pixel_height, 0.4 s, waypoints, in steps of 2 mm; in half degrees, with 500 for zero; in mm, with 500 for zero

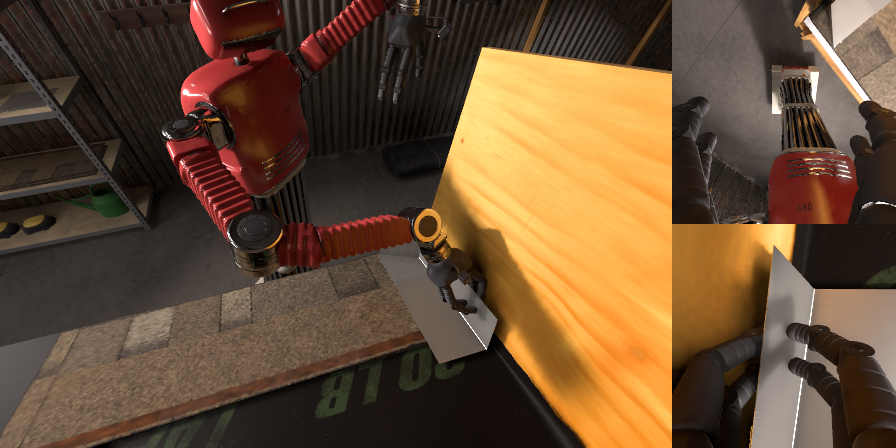R 298 659 318, 58 71 -40, -80 38 -47, 5, tips 18 -11 146, 18 10 145, -18 11 145, -18 -10 146. L 152 347 747, 0 100 0, -50 0 -87, 126, tips 18 74 147, 18 -74 147, -18 -74 147, -18 74 147. Camera 1852, -2 76 65, 100 2 0

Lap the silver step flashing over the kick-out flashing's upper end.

R472296603500500500504t500496501i500500500m500498500r500496501 L401082752
